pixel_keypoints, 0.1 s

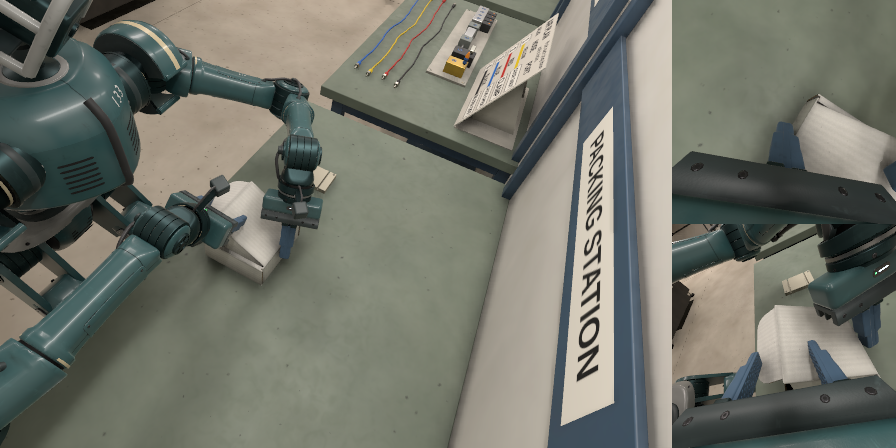R -215 -25 797, 17 -18 97, 86 51 -6, 65. L -103 55 841, -20 88 42, -98 -19 -5, 0. Base. Camera 747, 16 -62 -76

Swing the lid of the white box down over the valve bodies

R350493514373472517406495501 L458459500443537500455540500 B500500500
